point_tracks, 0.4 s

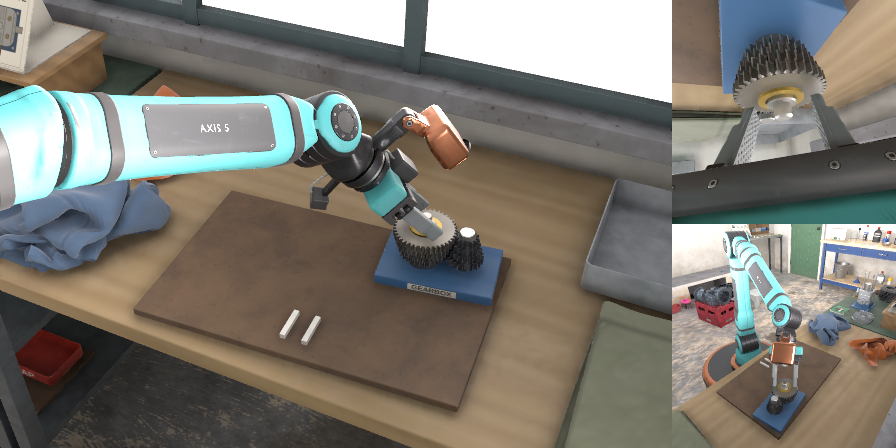R 126 -10 1182, 66 48 58, -22 -61 76, 55. Camera 1642, -1 -78 -63
0: (370.7, 171.6, 1.113)
1: (432.6, 232.5, 1.153)
2: (416.5, 200.1, 1.211)

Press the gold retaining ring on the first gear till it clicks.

0: (347.1, 146.2, 1.079)
1: (414.4, 215.3, 1.110)
2: (393.9, 172.8, 1.186)
